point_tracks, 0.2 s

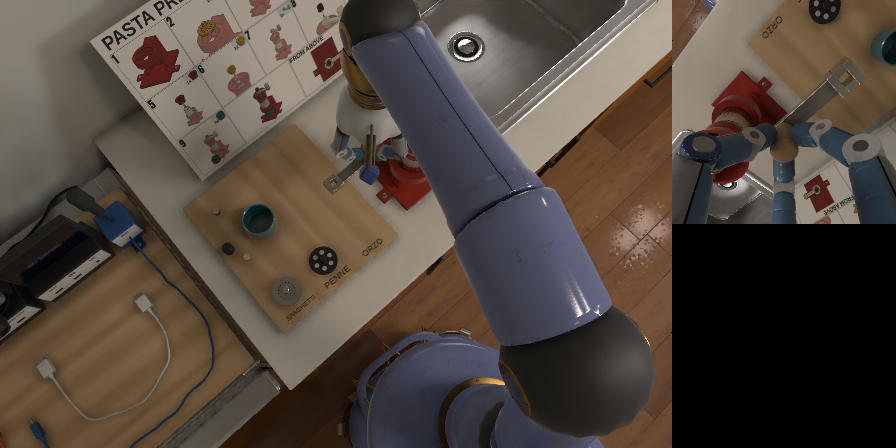R 46 -109 688, 2 30 96, -83 -52 18, 15, tips 0 -15 146, 13 7 146, -14 8 146. Base. Camera 1759, -3 -30 -96
0: (371.7, 101.6, 0.574)
1: (377.7, 152.8, 0.685)
2: (357.1, 140.7, 0.692)
3: (0.000, -0.015, 0.146)
4: (0.013, 0.007, 0.146)
5: (-0.014, 0.008, 0.146)
base: (0.000, 0.000, 0.000)

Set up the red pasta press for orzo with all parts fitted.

0: (412.6, 63.1, 0.556)
1: (414.2, 122.9, 0.667)
2: (389.8, 109.2, 0.674)
3: (0.000, 0.011, 0.130)
4: (-0.018, -0.011, 0.121)
5: (0.019, -0.011, 0.119)
